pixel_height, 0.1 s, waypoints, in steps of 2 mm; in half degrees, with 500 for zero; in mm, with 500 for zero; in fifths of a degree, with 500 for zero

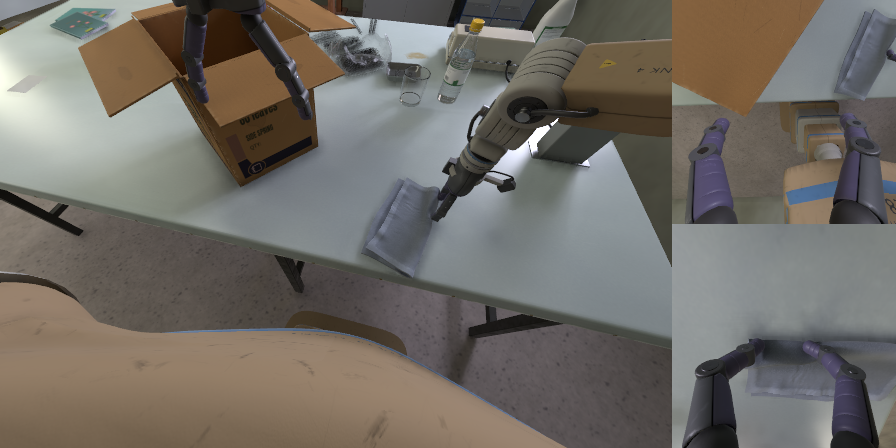R 245 472 322, -7 100 3, -46 -1 -89, 45, tips 0 -31 146, 0 30 147. L -113 193 299, 0 100 0, 97 0 -24, 126, tips 0 75 146, 0 -74 147. Head 14 60. Camera 1256, 0 87 50, 100 0 0

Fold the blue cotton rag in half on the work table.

R441200400500500500485t500508498i500487497 L250100532
